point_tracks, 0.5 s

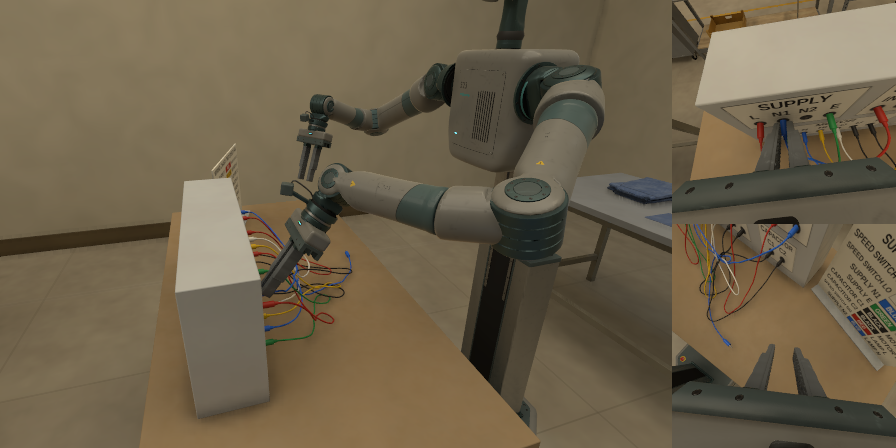R -110 -169 1406, -24 96 13, -75 -26 61, 34. L -141 131 801, -58 80 14, -32 -38 87, 11. Base. Camera 646, 1 -92 -40
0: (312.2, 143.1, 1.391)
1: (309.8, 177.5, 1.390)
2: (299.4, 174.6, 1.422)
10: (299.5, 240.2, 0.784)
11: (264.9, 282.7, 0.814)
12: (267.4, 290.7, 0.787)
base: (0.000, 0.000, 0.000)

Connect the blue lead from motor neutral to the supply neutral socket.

0: (312.1, 143.2, 1.391)
1: (309.8, 177.5, 1.390)
2: (299.3, 174.7, 1.422)
10: (299.6, 240.3, 0.784)
11: (264.4, 280.9, 0.821)
12: (268.1, 292.7, 0.781)
